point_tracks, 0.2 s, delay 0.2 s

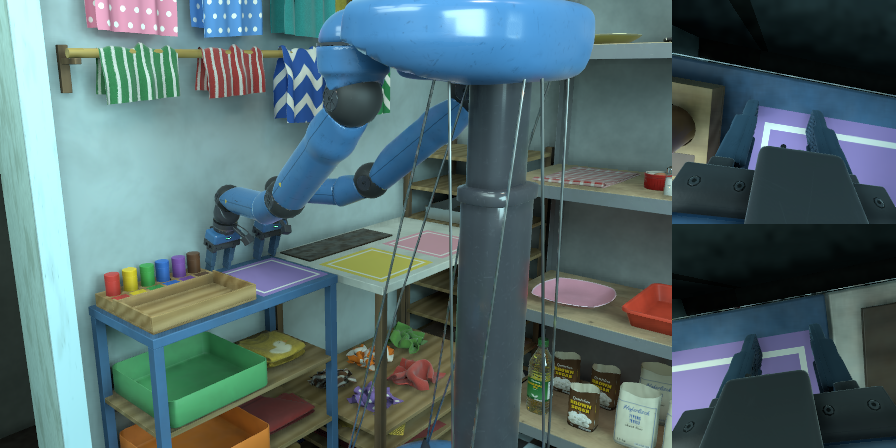R -222 90 1991, -22 87 43, 68 -18 71, 51. L -344 123 1865, -21 87 43, 68 -19 71, 51. Base. Camera 1323, -1 -97 -24
0: (270.4, 218.1, 1.939)
1: (255.1, 254.3, 1.966)
2: (272.3, 249.4, 2.016)
10: (223.0, 229.3, 1.813)
11: (227.1, 262.2, 1.890)
12: (207.4, 267.9, 1.840)
base: (0.000, 0.000, 0.000)

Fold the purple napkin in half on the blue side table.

0: (270.0, 222.0, 1.942)
1: (254.6, 258.1, 1.969)
2: (271.8, 253.1, 2.019)
10: (223.0, 233.0, 1.817)
11: (227.0, 265.6, 1.895)
12: (207.4, 271.4, 1.844)
